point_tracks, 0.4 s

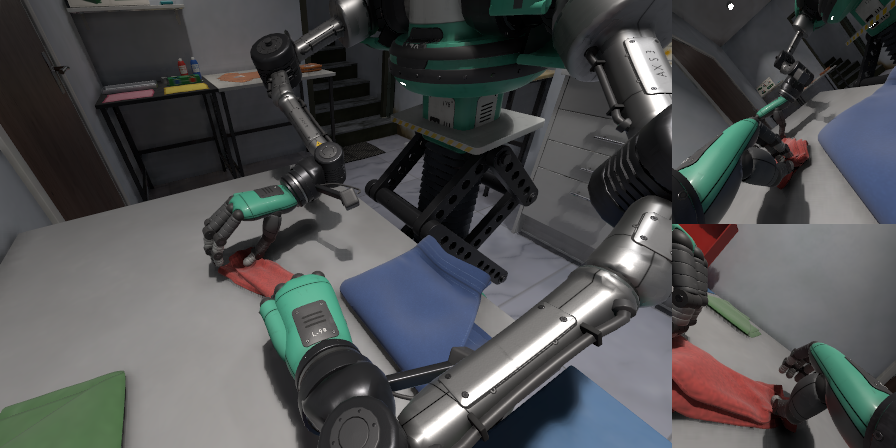R -161 55 487, -44 87 22, -71 -19 -67, 36, tips 14 23 124, 21 74 125, 4 74 125, -13 75 122, -27 77 110. L -35 115 394, -20 35 92, 34 90 -27, 0, tips 15 -40 124, 21 -55 127, 5 -52 126, -13 -47 121, -28 -49 109. Base. Camera 487, -5 -82 -57
0: (263.6, 190.5, 0.460)
1: (250.2, 259.3, 0.505)
2: (217.5, 255.3, 0.468)
3: (0.014, 0.023, 0.124)
4: (0.021, 0.074, 0.125)
5: (0.004, 0.074, 0.125)
6: (-0.013, 0.075, 0.122)
7: (-0.027, 0.077, 0.110)
10: (322.5, 301.7, 0.284)
11: (310.2, 319.3, 0.391)
12: (305.4, 304.2, 0.396)
13: (0.015, -0.040, 0.124)
14: (0.021, -0.055, 0.127)
15: (0.005, -0.052, 0.126)
16: (-0.013, -0.047, 0.121)
17: (-0.028, -0.049, 0.109)
base: (0.000, 0.000, 0.000)

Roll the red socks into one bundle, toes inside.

0: (262.6, 192.3, 0.463)
1: (252.1, 261.0, 0.511)
2: (213.9, 256.5, 0.467)
3: (0.016, 0.013, 0.125)
5: (0.004, 0.075, 0.125)
10: (318.3, 293.0, 0.286)
11: (308.4, 316.8, 0.392)
12: (303.6, 301.8, 0.398)
13: (0.019, -0.071, 0.108)
14: (0.019, -0.034, 0.117)
15: (0.005, -0.043, 0.121)
17: (-0.028, -0.050, 0.109)
